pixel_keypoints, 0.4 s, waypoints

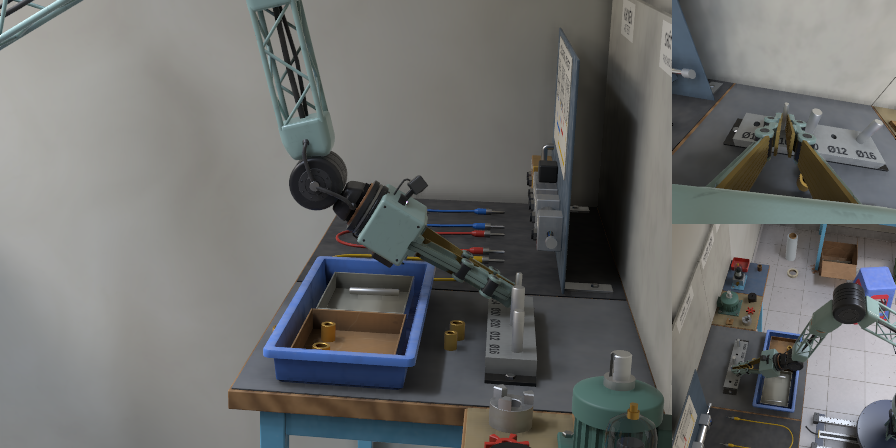R 262 104 1765, 86 52 4, -11 25 -96, 8. Camera 609, 1 -97 -25

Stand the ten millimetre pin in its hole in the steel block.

R600543501664599498664604503
